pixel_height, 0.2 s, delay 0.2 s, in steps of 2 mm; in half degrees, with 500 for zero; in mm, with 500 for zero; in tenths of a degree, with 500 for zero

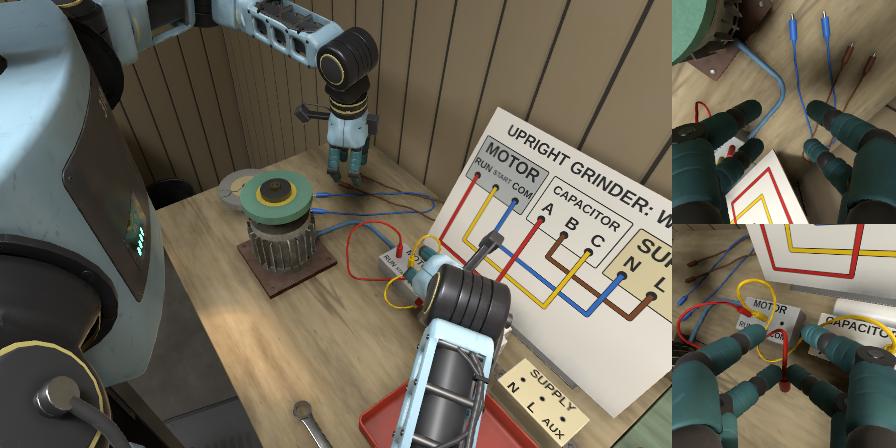R 147 511 376, 12 73 67, 76 37 -54, 27, tips 19 -22 131, 19 22 131, -19 9 128, -19 -9 127. L 18 480 612, 3 99 14, 25 -14 96, 34, tips 19 25 130, 19 -25 131, -19 -26 131, -19 25 131. Base. Camera 1453, -1 72 70, 100 2 0

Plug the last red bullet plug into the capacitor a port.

R455271476502530456501t500500500m500485492r500515492 L342150465498524526501t500500500i500500500m500501500r500500500 B500500500
